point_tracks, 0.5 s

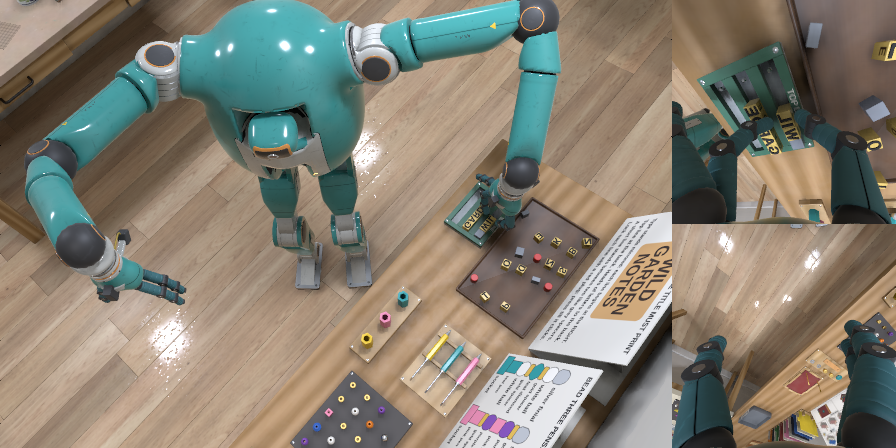R -373 138 1133, 12 45 89, 99 -5 -11, 126, tips 0 -75 146, 12 74 147, -12 74 147. L 390 -22 1441, 2 37 93, 42 84 -34, 65, tips 0 20 146, 12 -104 128, -12 -19 146. Base. Camera 1361, -12 -44 -89
0: (113.0, 271.6, 1.026)
1: (105.5, 296.2, 1.141)
2: (177.9, 293.4, 1.125)
3: (0.000, -0.075, 0.146)
4: (0.012, 0.074, 0.147)
5: (-0.012, 0.074, 0.147)
10: (506.3, 193.9, 1.329)
11: (503.1, 228.8, 1.426)
12: (485.3, 199.9, 1.455)
13: (0.000, 0.020, 0.146)
14: (0.012, -0.104, 0.128)
15: (-0.012, -0.019, 0.146)
base: (0.000, 0.000, 0.000)

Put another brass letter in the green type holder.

0: (112.9, 271.6, 1.026)
1: (105.4, 296.2, 1.141)
2: (177.9, 293.3, 1.125)
10: (518.2, 209.1, 1.292)
11: (514.4, 244.7, 1.387)
12: (497.7, 214.1, 1.418)
14: (0.012, -0.103, 0.128)
15: (-0.012, -0.020, 0.146)
